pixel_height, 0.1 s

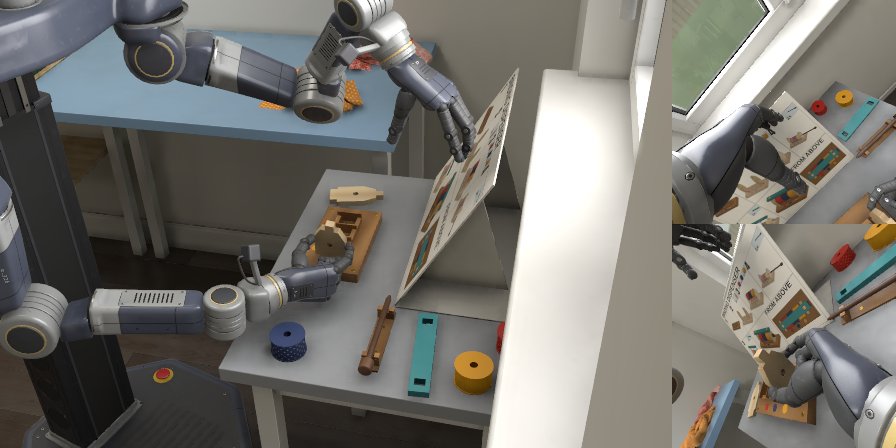R -53 820 1112, 27 0 96, 96 13 -26, 34, tips 15 13 124, 15 78 125, 6 45 63, -10 42 56, -22 42 51. L 109 614 1082, 0 100 0, -86 0 51, 96, tips 15 12 123, 21 -106 124, 4 -106 125, -13 -107 122, -28 -104 102. Base. Camera 895, -3 57 82, 100 5 0

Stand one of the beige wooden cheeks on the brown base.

R329245073497500501485t502520497i502480496m500500500r500500500l501500500 L425144281500500500500 B500500500
